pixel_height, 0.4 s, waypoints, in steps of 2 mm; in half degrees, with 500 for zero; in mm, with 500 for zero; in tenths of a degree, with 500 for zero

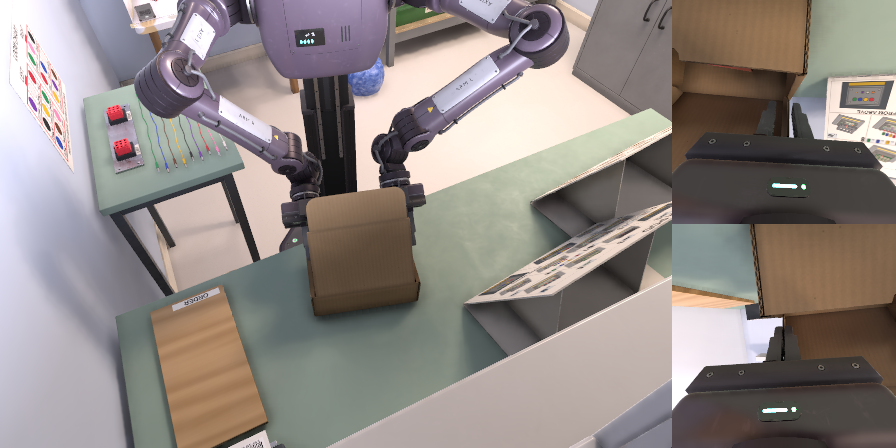R -101 809 576, 11 36 -93, 99 -1 11, 2. L 103 806 598, 11 56 -82, 99 1 14, 22. Base. Camera 1764, -5 78 63, 100 6 0

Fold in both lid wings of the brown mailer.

R311253477499500500498 L402235479508501501500 B500500500
